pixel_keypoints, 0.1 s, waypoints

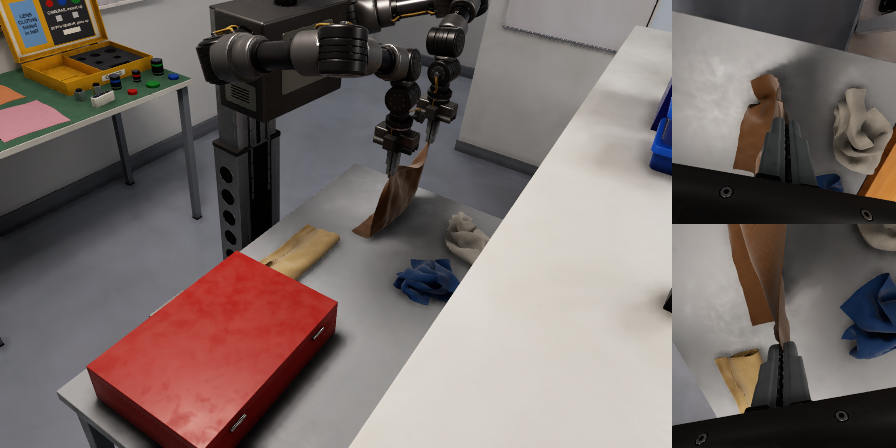R 150 -146 1388, -7 80 60, 83 38 -41, 2. L 285 -259 1552, -7 79 60, 83 39 -41, 2. Base. Camera 941, 7 -80 -60

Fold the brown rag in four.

R564367501555424501562428501 L603323502598379503595377500 B500500500
